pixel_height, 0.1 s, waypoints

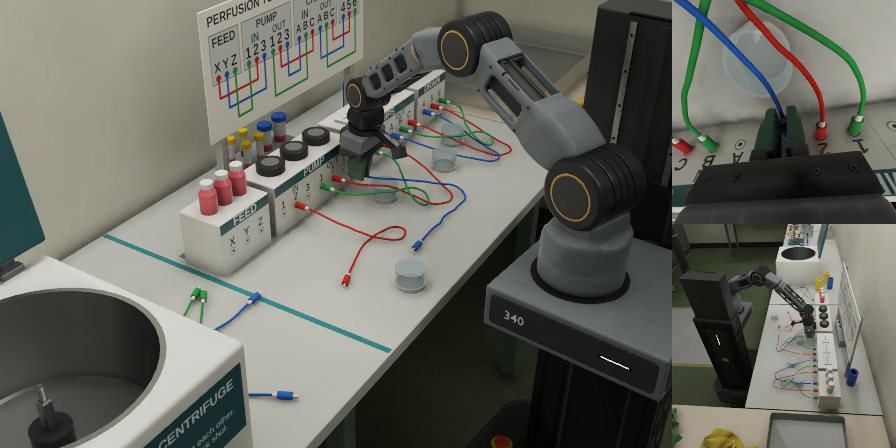R 34 849 1591, -11 99 7, -55 0 -83, 11. Base. Camera 903, -1 53 85, 100 2 0

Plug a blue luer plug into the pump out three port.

R356169054501500501489 B500500501
